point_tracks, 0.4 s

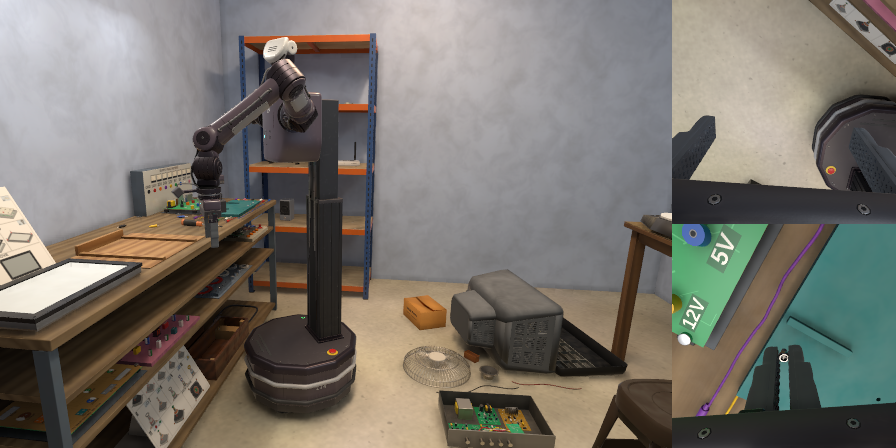R -663 -145 2271, -1 98 22, 87 -10 49, 7. L -369 42 1243, -1 97 23, -41 -21 89, 110. Base. Camera 1223, 1 -97 -23
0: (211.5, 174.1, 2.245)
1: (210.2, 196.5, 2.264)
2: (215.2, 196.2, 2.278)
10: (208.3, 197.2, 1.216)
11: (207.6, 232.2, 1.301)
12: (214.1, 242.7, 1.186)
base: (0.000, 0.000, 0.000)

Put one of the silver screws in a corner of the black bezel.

0: (211.5, 174.1, 2.244)
1: (210.8, 196.4, 2.266)
2: (214.5, 196.2, 2.275)
10: (208.0, 197.5, 1.216)
11: (207.4, 232.4, 1.301)
12: (213.9, 243.0, 1.185)
base: (0.057, 0.053, 0.234)
